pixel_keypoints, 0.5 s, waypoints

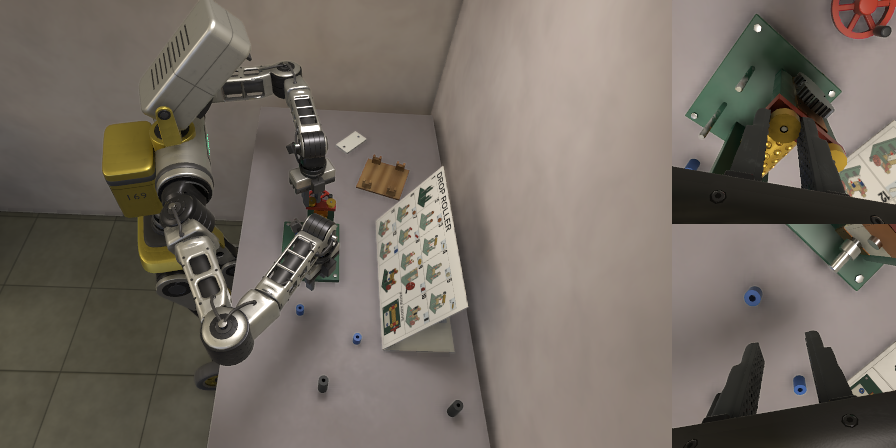R -49 138 1156, -6 59 80, 61 -61 50, 36. L -67 -67 1277, -6 59 80, 89 -33 31, 24. Base. Camera 1166, 6 -59 -80

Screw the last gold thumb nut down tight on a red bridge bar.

R481542500472592500486570500 L476418500483457503466468498 B500500500
